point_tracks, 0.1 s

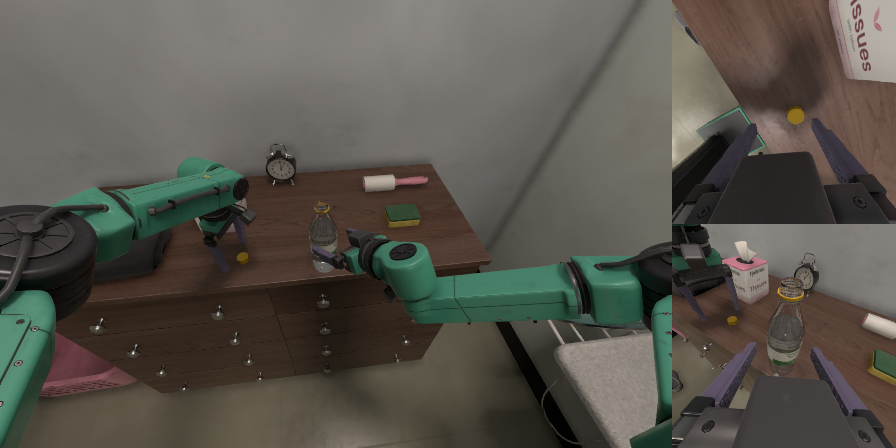R -3 39 611, -49 -13 86, 82 -41 40, 80. L -252 71 689, 0 70 72, 26 -69 67, 80. Camera 600, 0 -70 -72
0: (365.6, 252.4, 0.507)
1: (314.2, 251.0, 0.591)
2: (351.6, 230.9, 0.631)
10: (218.7, 217.0, 0.603)
11: (242.9, 236.8, 0.723)
12: (222.5, 267.7, 0.656)

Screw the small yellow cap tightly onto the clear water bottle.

0: (352.6, 247.1, 0.544)
1: (306.0, 246.4, 0.628)
2: (341.8, 227.8, 0.668)
10: (222.0, 224.2, 0.621)
11: (245.1, 242.4, 0.741)
12: (225.4, 273.1, 0.673)
